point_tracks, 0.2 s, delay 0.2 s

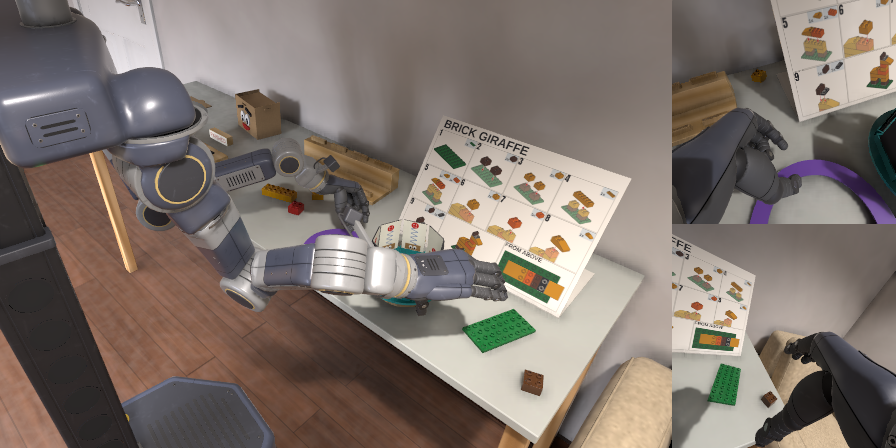R 185 108 735, 40 56 72, 89 -43 -16, 96, tips 15 -12 123, 21 106 124, 4 106 125, -13 107 122, -28 104 102. L 52 -5 1152, 33 91 24, -69 41 -59, 22, tips 15 -21 125, 15 -72 126, 6 -43 74, -10 -40 66, -21 -39 60. Camera 710, 1 -82 -58
0: (435.8, 252.8, 0.648)
1: (420.6, 308.1, 0.745)
2: (490.8, 277.6, 0.726)
3: (0.015, -0.012, 0.123)
4: (0.021, 0.106, 0.124)
5: (0.004, 0.106, 0.125)
6: (-0.013, 0.107, 0.122)
7: (-0.028, 0.104, 0.102)
10: (340.0, 174.3, 1.122)
11: (350.7, 224.6, 1.139)
12: (362.3, 217.4, 1.164)
13: (0.015, -0.021, 0.125)
14: (0.015, -0.072, 0.126)
15: (0.006, -0.043, 0.074)
16: (-0.010, -0.040, 0.066)
17: (-0.021, -0.039, 0.060)

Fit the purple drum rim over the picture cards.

0: (435.8, 252.8, 0.648)
1: (420.6, 308.1, 0.745)
2: (490.9, 277.5, 0.726)
10: (342.0, 185.7, 1.128)
11: (352.7, 235.5, 1.145)
12: (364.2, 228.1, 1.171)
13: (0.015, -0.021, 0.124)
